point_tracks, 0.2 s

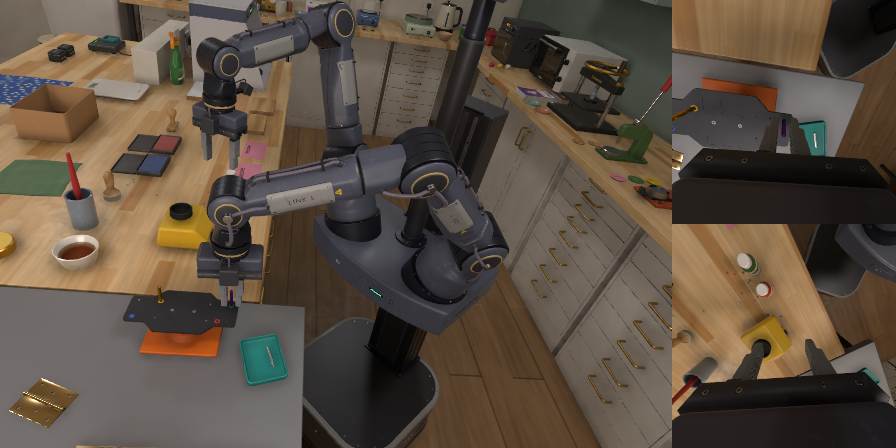R -265 -149 973, -14 80 58, 91 34 -25, 60. L -200 142 811, -14 80 59, 99 5 16, 15. Camera 702, 14 -80 -59
0: (218.8, 107.7, 0.903)
1: (205.2, 152.7, 0.983)
2: (234.3, 163.2, 0.963)
10: (230.1, 249.8, 0.741)
11: (239.9, 297.6, 0.814)
12: (221.2, 297.2, 0.809)

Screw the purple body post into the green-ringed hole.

10: (230.2, 249.6, 0.741)
11: (239.1, 294.0, 0.821)
12: (221.9, 300.3, 0.802)
